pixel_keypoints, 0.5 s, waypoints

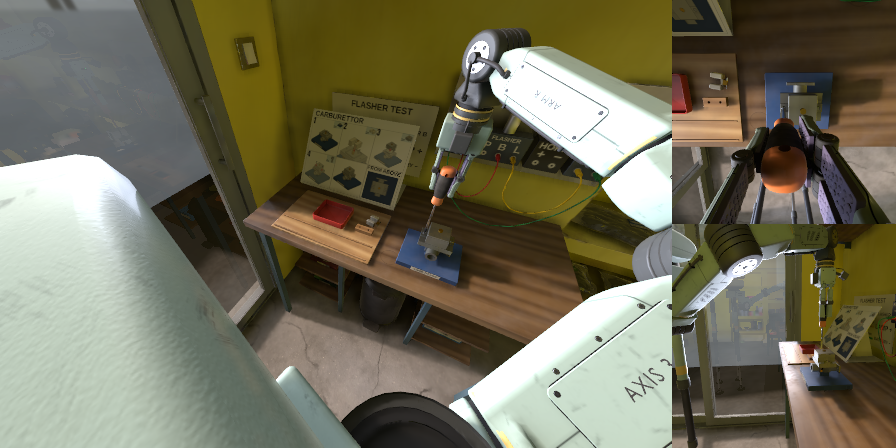R 256 -96 533, 1 71 71, 89 32 -33, 31. Base. Camera 1352, 0 -72 -69

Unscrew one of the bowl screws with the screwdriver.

R627365497605434507609448482 B500500500
